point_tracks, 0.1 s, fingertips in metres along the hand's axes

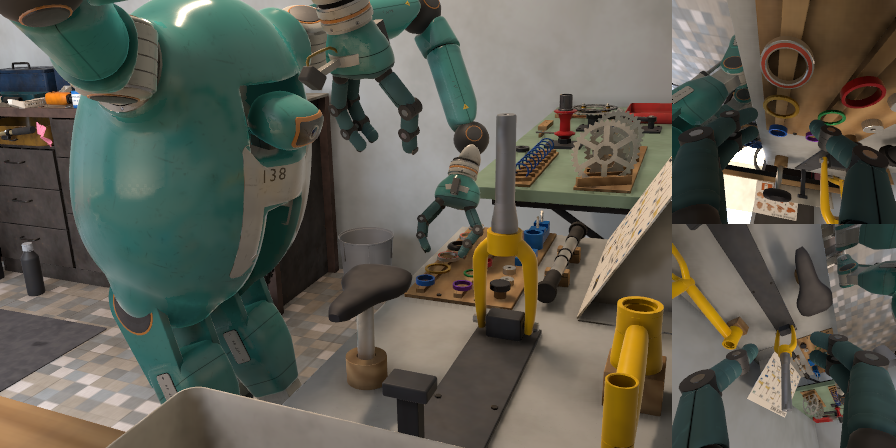R 61 -105 862, 31 81 50, -67 -19 72, 57, tips 0 -38 146, 12 37 147, -12 37 147. L 215 46 1397, -27 94 -21, 92 18 -36, 57, tips 0 37 146, 12 -37 146, -12 -37 146. Base. Camera 522, -6 -95 -30
0: (355.2, 45.5, 0.802)
1: (408.0, 140.4, 0.834)
2: (362.5, 133.9, 0.890)
3 thumb: (0.000, -0.038, 0.146)
4 index: (0.012, 0.037, 0.147)
5 middle: (-0.012, 0.037, 0.147)
10: (457.5, 189.8, 1.422)
11: (462.6, 249.8, 1.383)
12: (425.1, 242.5, 1.411)
13 thumb: (0.000, 0.037, 0.146)
14 index: (0.012, -0.037, 0.146)
15 middle: (-0.012, -0.037, 0.146)
base: (0.000, 0.000, 0.000)

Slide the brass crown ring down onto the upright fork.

0: (355.3, 45.5, 0.802)
1: (408.2, 140.5, 0.834)
2: (362.4, 134.0, 0.890)
10: (455.1, 194.2, 1.421)
11: (460.3, 254.5, 1.382)
12: (422.4, 247.0, 1.410)
13 thumb: (0.000, 0.038, 0.146)
14 index: (0.012, -0.037, 0.147)
15 middle: (-0.012, -0.037, 0.147)
